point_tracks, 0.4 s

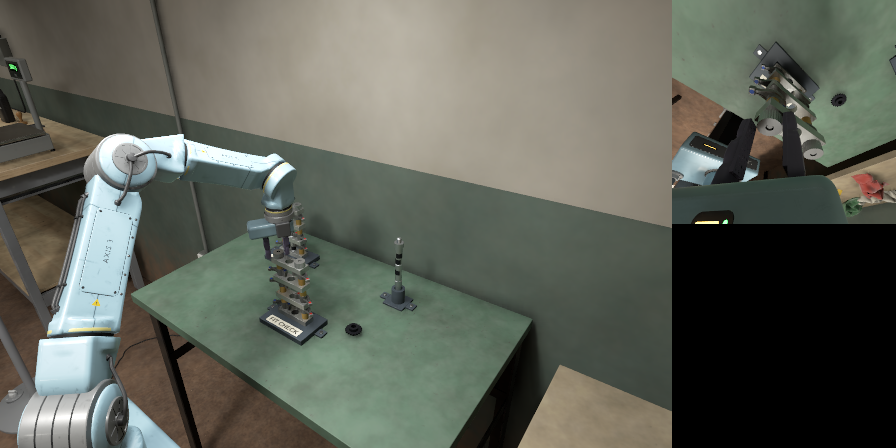R -127 63 1103, 5 87 48, 96 -18 22, 33. Base. Camera 767, -5 -88 -47
0: (277.4, 204.8, 1.046)
1: (272.4, 250.8, 1.098)
2: (293.7, 246.6, 1.109)
base: (0.000, 0.000, 0.000)

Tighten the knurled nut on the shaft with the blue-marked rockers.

0: (274.8, 202.8, 1.053)
1: (274.4, 251.9, 1.091)
2: (286.3, 241.3, 1.131)
